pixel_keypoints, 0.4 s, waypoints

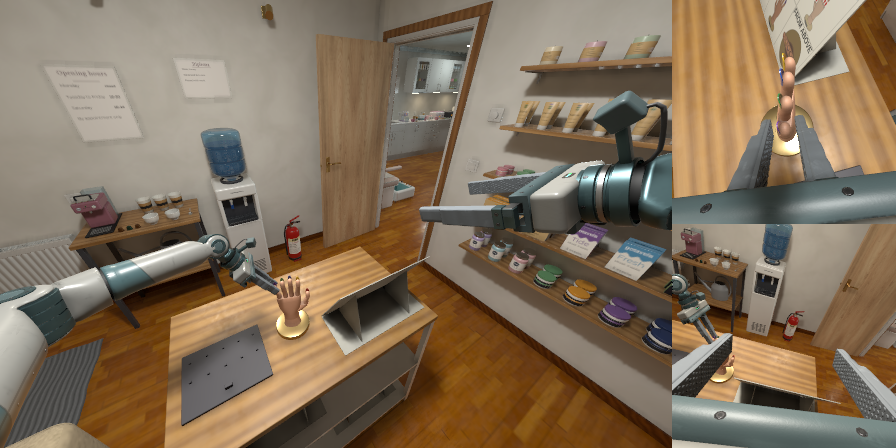R 211 -43 402, -46 -6 89, 83 -38 40, 128. L -222 226 803, 53 62 58, 39 43 -82, 29. Base. Camera 841, 0 -86 -52

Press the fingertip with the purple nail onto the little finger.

R699458502 L403552457432586461429573463 B500500500
